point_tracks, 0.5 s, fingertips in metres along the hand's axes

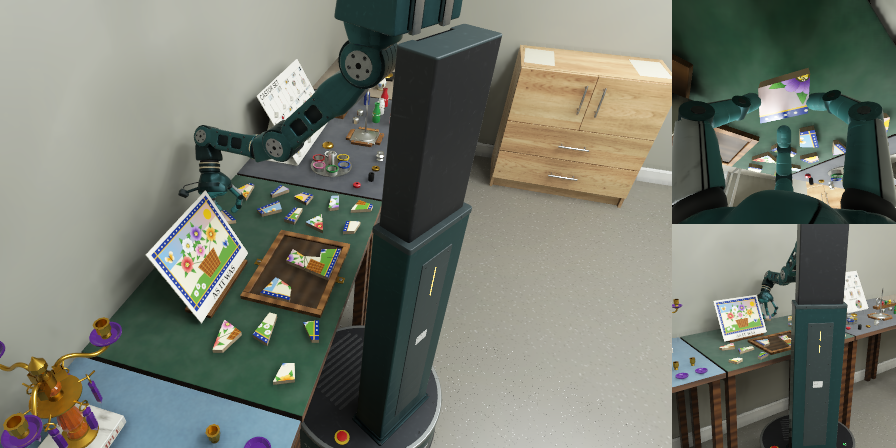R -341 -34 1463, 18 73 66, 18 -68 71, 49, tips 0 -39 149, 33 19 149, -19 11 145. Base. Camera 952, 2 -79 -62
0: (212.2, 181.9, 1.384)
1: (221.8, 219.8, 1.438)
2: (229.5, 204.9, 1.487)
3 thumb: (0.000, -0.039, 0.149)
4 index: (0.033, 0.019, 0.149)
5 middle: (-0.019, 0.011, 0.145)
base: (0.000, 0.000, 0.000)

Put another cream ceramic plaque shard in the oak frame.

0: (209.7, 166.8, 1.351)
1: (220.5, 204.5, 1.411)
2: (226.7, 193.0, 1.449)
3 thumb: (0.000, -0.027, 0.145)
4 index: (0.019, 0.011, 0.144)
5 middle: (-0.019, 0.011, 0.144)
